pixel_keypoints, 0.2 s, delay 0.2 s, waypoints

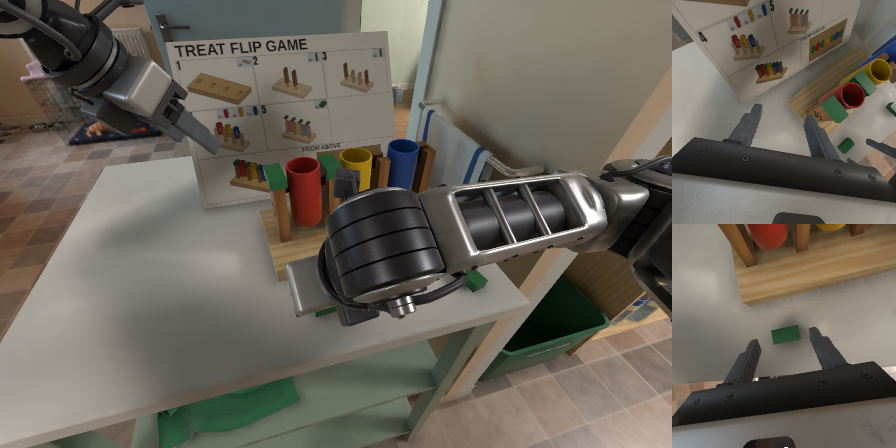R -6 83 383, -17 33 93, 94 -22 25, 68. L -193 -117 402, 28 28 92, 87 33 -37, 59. Base. Camera 377, 0 -75 -67

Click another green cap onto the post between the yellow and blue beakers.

R509592584460625561521597559 L269269497378379498337359498 B499500500
